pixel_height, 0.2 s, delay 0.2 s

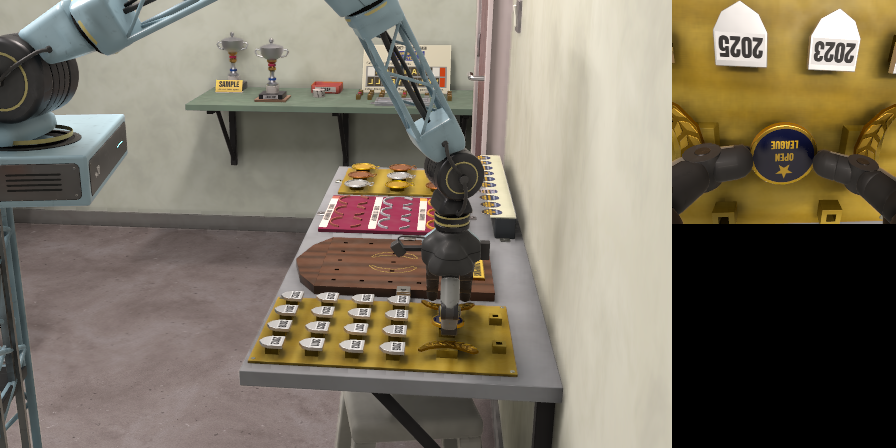R 196 623 1389, 1 100 7, 12 -7 99, 47, tips 0 -37 158, 30 104 172, 0 34 161, -30 105 172. Base. Camera 651, 0 30 95, 100 0 0

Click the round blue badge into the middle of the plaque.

R443301050500500500485t500504498i500495503m500493497r500494503 B500500500
